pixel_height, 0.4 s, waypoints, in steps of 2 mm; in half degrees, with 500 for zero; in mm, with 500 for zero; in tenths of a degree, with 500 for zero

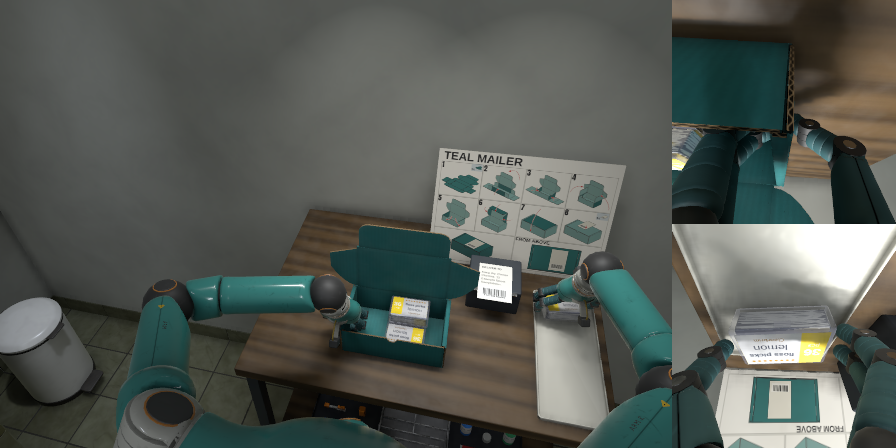R 480 957 788, 4 91 41, -100 0 9, 103, tips 0 -61 145, 12 59 147, -12 59 147. L -23 958 762, 14 89 43, -96 3 26, 4, tips 0 10 145, 12 -10 146, -12 -10 146. Base. Camera 1791, -4 65 76, 100 6 0

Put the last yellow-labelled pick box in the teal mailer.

R562304414501501499498t500502500i500498500m500498500 L348320417500500500496t500480490i500518492m500514493 B500500500
